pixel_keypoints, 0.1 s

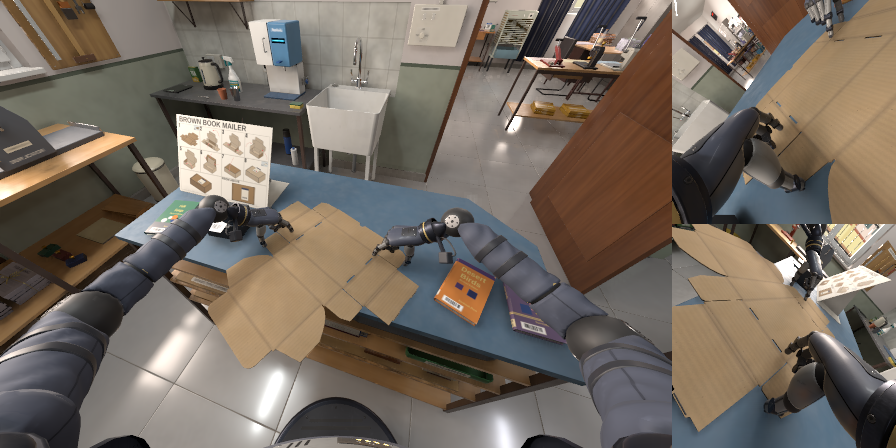R 168 105 694, -13 67 73, -95 -30 10, 56, tips 15 -1 125, 15 96 125, 6 44 75, -10 40 66, -22 39 59. L -195 42 752, 14 62 77, -85 47 -23, 58, tips 16 4 124, 15 -96 125, 6 -44 74, -10 -40 66, -21 -39 60. Base. Head 0 46. Camera 591, 0 -70 -72

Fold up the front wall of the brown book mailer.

R564502535562544531542532533t498502500i500501500m500500500r500500500l500500500 L425494469426539471451522469t500501500i500500501m500500500r500500500l500500500 B500500500
